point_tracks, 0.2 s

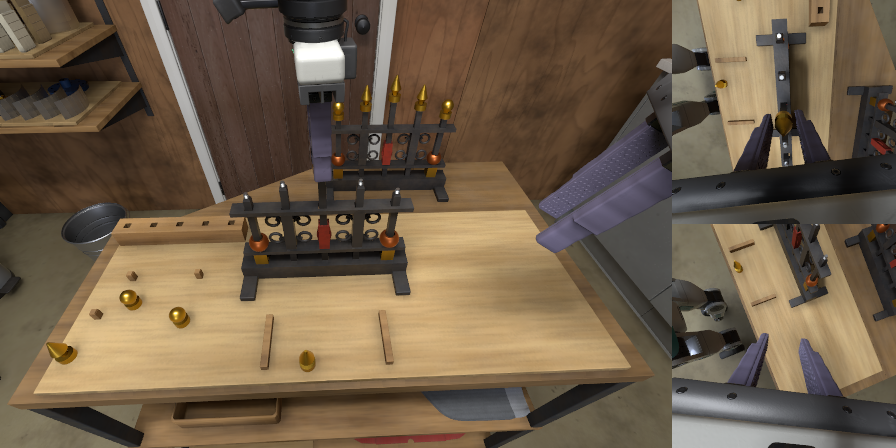R 238 -3 336, -30 54 78, 46 -64 62, 47. L -22 -88 453, 1 70 72, -14 -71 69, 35. Base. Head -3 46. Camera 531, 0 -70 -72
0: (686.1, 135.4, 0.242)
1: (553.7, 240.8, 0.316)
2: (555.3, 201.5, 0.357)
10: (315.7, 77.7, 0.367)
11: (318.0, 152.4, 0.472)
12: (322.0, 173.9, 0.434)
base: (0.000, 0.000, 0.000)
head: (-0.053, 0.801)

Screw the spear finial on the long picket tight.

0: (686.7, 135.3, 0.242)
1: (554.0, 240.8, 0.315)
2: (555.5, 201.5, 0.357)
10: (315.7, 78.0, 0.366)
11: (316.2, 155.9, 0.465)
12: (324.1, 170.4, 0.440)
head: (-0.050, 0.801)
